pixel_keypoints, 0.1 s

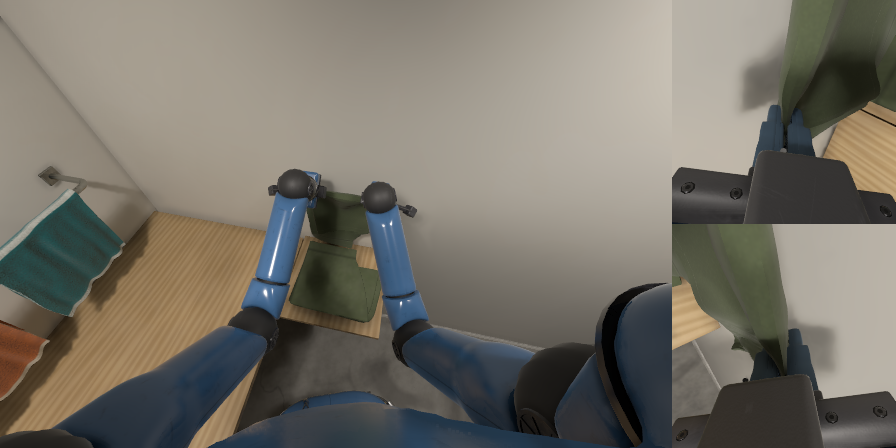R 127 -69 816, 14 -5 99, 16 -98 -7, 11. L -61 -97 818, 14 -5 99, -15 99 7, 7. Base. Head -8 52. Camera 1555, 0 -62 -79

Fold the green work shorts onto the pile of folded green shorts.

R541463498539469498541460498 L470447498479455498480447499
